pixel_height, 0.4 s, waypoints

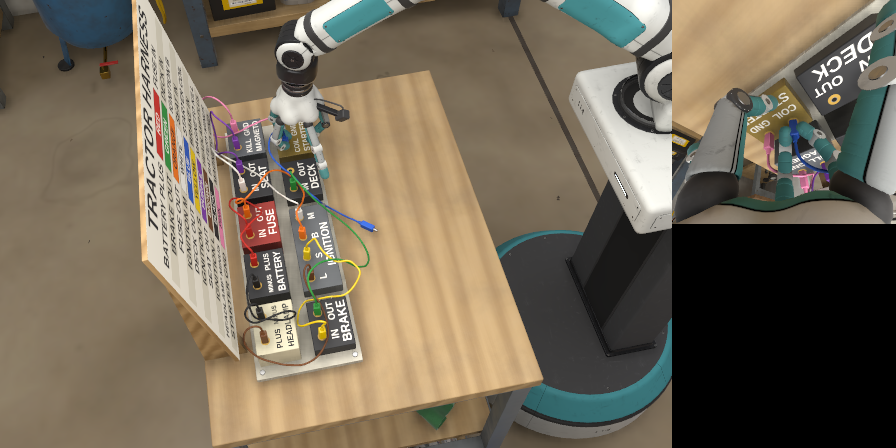R -134 1111 942, -9 100 -2, -98 -9 -19, 34, tips 0 -26 147, 113 -37 129, 10 26 145, -11 18 144, -113 -37 129. Base. Camera 1171, -4 84 55, 100 5 0

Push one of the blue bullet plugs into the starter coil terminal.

R301137058500500501524t500488500i501500500m497513495r505516494l499500499 B500500500
